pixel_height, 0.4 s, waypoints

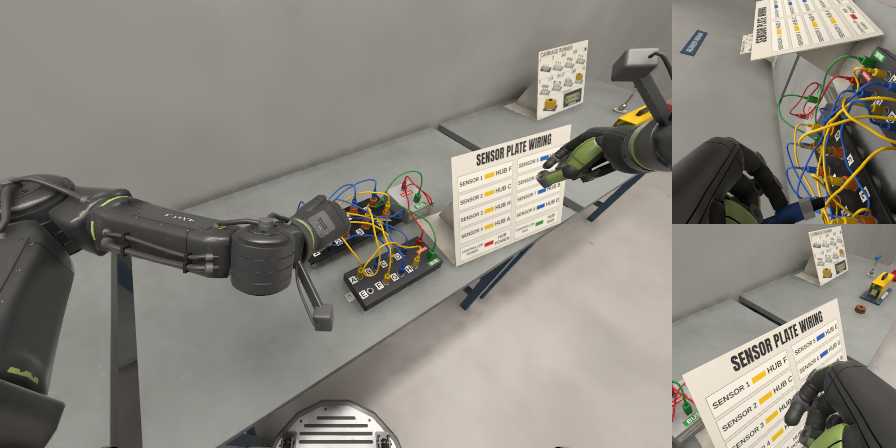R 357 277 364, -36 89 29, 64 1 77, 13, tips 18 27 106, 18 67 108, 6 43 75, -10 40 66, -21 39 59. L -28 384 317, -21 81 55, -81 17 -56, 2, tips 18 -34 106, 19 -57 108, 7 -45 63, -10 -43 55, -22 -42 50. Base. Head 0 48. Camera 617, 0 75 67, 100 0 0

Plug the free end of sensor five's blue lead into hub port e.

R539173340500500500501t500500500i500500500m500500500r500500500l499500499 L355247190532529526498t501494497i501506497m500501501r500500500l500500500 B500500500 E500500
